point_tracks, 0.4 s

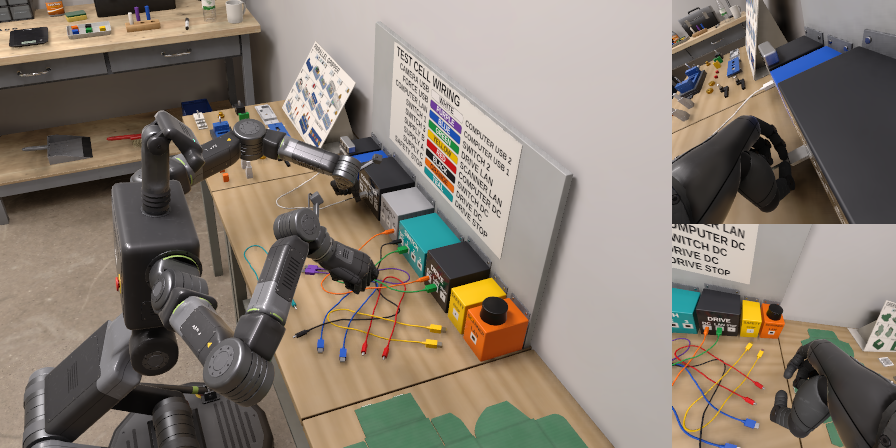R 38 128 1412, 5 63 78, 99 9 -14, 8, tips 18 30 107, 18 64 108, 7 43 74, -10 41 66, -22 39 60. L 62 -82 2055, 28 70 65, 36 56 -75, 0, tips 18 -37 106, 21 -53 109, 7 -43 66, -10 -41 58, -21 -41 53. Base. Camera 1183, 0 -81 -59
0: (350.8, 248.6, 1.318)
1: (346.1, 280.6, 1.414)
2: (359.0, 282.0, 1.410)
3: (0.018, 0.030, 0.107)
4: (0.018, 0.064, 0.108)
5: (0.007, 0.043, 0.074)
6: (-0.010, 0.041, 0.066)
7: (-0.022, 0.039, 0.060)
10: (344.2, 168.8, 1.976)
11: (355.8, 199.0, 2.047)
12: (353.4, 195.7, 2.062)
13: (0.018, -0.037, 0.106)
14: (0.021, -0.053, 0.109)
15: (0.007, -0.043, 0.066)
16: (-0.010, -0.041, 0.058)
17: (-0.021, -0.041, 0.053)
base: (0.000, 0.000, 0.000)

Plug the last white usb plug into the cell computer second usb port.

0: (351.2, 248.7, 1.319)
1: (346.4, 280.7, 1.414)
2: (359.3, 282.2, 1.410)
5: (0.007, 0.043, 0.075)
6: (-0.010, 0.040, 0.065)
7: (-0.021, 0.039, 0.059)
10: (346.6, 167.8, 1.976)
11: (358.3, 198.0, 2.047)
12: (355.9, 194.7, 2.062)
13: (0.019, -0.048, 0.100)
14: (0.022, -0.041, 0.101)
15: (0.007, -0.045, 0.064)
16: (-0.010, -0.043, 0.056)
17: (-0.021, -0.042, 0.052)
base: (0.000, 0.000, -0.001)
